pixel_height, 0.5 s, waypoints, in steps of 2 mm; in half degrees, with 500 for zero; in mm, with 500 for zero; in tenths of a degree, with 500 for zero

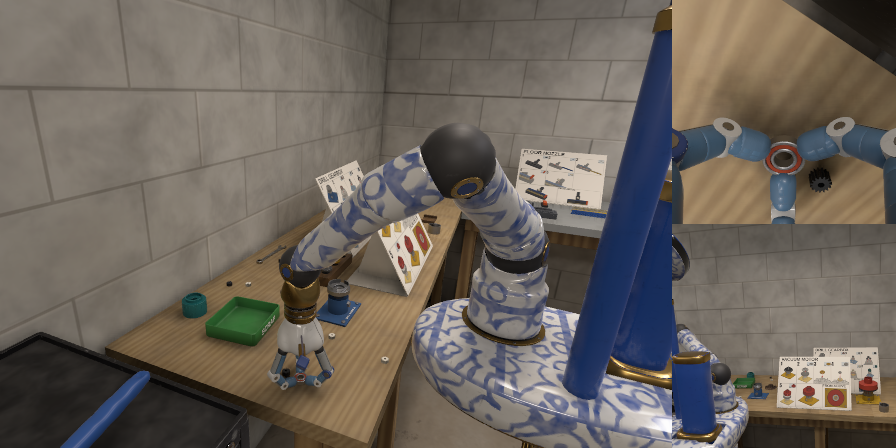R -52 549 636, 0 100 1, -92 0 38, 22, tips 0 -19 130, 16 9 130, -17 9 130. Base. Camera 1416, 1 32 95, 100 -3 0

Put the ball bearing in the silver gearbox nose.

R313327470499478499485t500511494i484491489m517491488
